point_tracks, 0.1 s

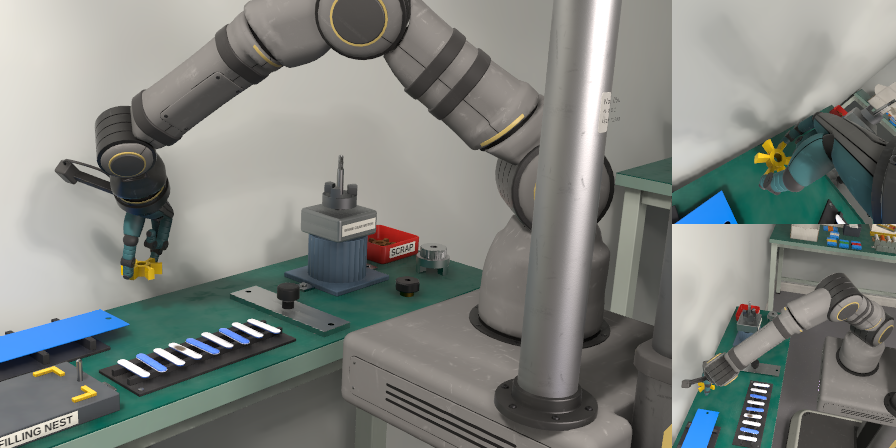R -248 49 1214, -23 91 35, 38 -25 89, 31, tips 12 8 105, 13 67 105, 6 36 56. Base. Camera 1264, 3 -96 -28
0: (157.1, 174.6, 1.172)
1: (130.2, 267.1, 1.191)
2: (152.6, 255.8, 1.237)
3: (0.012, 0.008, 0.105)
4: (0.013, 0.067, 0.105)
5: (0.006, 0.036, 0.056)
base: (0.000, 0.000, 0.000)

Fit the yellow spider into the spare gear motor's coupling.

0: (166.5, 138.1, 1.170)
1: (143.5, 231.2, 1.190)
2: (154.0, 223.5, 1.224)
3: (0.013, 0.026, 0.103)
4: (0.014, 0.050, 0.103)
5: (0.006, 0.036, 0.055)
